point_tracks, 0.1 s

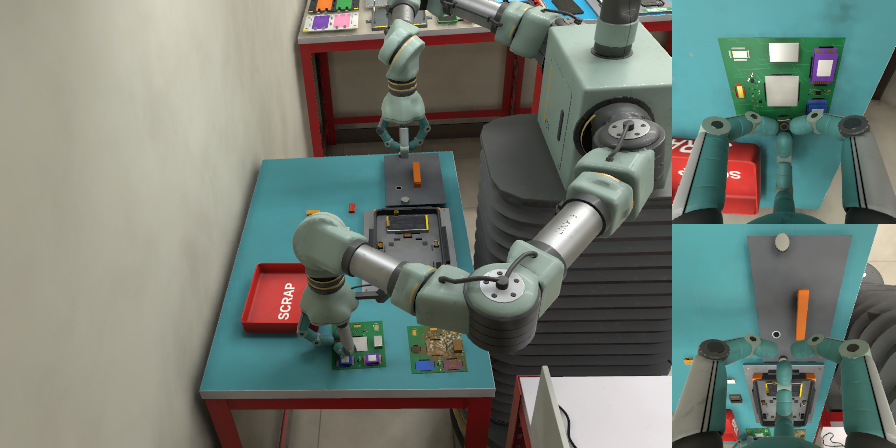R 153 -162 1367, 9 78 62, 83 28 -48, 17, tips 0 -16 133, 14 9 133, -14 9 132. L -3 209 1060, 8 78 62, 50 50 -70, 9, tips 0 16 133, 12 -9 133, -7 -4 129. Base. Camera 825, -9 -78 -62
0: (401.9, 102.2, 1.292)
1: (395.8, 148.7, 1.375)
2: (410.4, 152.4, 1.358)
3: (0.000, -0.016, 0.133)
4: (0.014, 0.009, 0.133)
5: (-0.014, 0.009, 0.132)
10: (327.3, 294.3, 0.986)
11: (337.7, 348.7, 1.050)
12: (329.3, 337.8, 1.070)
13: (0.000, 0.016, 0.133)
14: (0.012, -0.009, 0.133)
15: (-0.007, -0.004, 0.129)
base: (0.000, 0.000, 0.000)

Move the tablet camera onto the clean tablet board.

0: (401.9, 102.2, 1.293)
1: (395.8, 148.7, 1.375)
2: (410.3, 152.4, 1.358)
4: (0.015, 0.008, 0.133)
5: (-0.015, 0.009, 0.132)
10: (327.7, 296.1, 0.988)
11: (336.7, 348.5, 1.055)
12: (331.0, 341.1, 1.069)
13: (0.000, 0.010, 0.129)
14: (0.008, -0.001, 0.128)
